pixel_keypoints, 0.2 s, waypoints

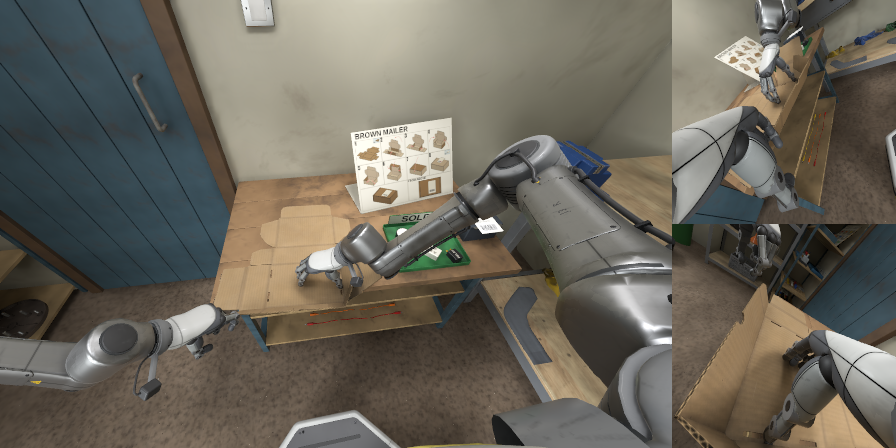R -46 178 742, -3 69 73, -98 -15 10, 99, tips 9 -8 133, 25 109 135, 7 107 136, -11 110 131. L -277 277 604, 6 65 76, -65 60 -46, 27, tips 15 -21 122, 17 -80 123, 7 -47 80, -11 -44 72. Base. Head -9 46. Camera 673, 0 -70 -72

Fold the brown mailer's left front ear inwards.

R483556516505596510464586515t501504500i500500500m498508502r500501500 L370636566382675554400649559t500500500i500500500m500500500r500500500 B500500500
